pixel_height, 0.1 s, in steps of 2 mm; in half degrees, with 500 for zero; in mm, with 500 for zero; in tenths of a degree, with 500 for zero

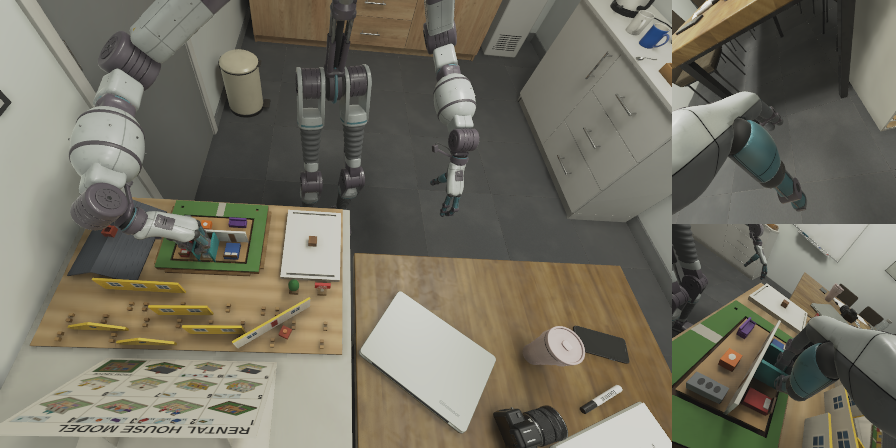R -324 825 408, 8 100 -1, 100 -8 0, 4, tips 22 44 153, 34 69 155, 11 69 155. L 512 1040 778, -12 99 12, -23 -15 96, 119, tips 22 14 152, 30 -130 154, 6 -130 154. Base. Camera 1661, 7 85 52, 100 -8 0

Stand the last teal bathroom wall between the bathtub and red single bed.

R193245418500500500504t500498500i500503500m500503500 L438197310
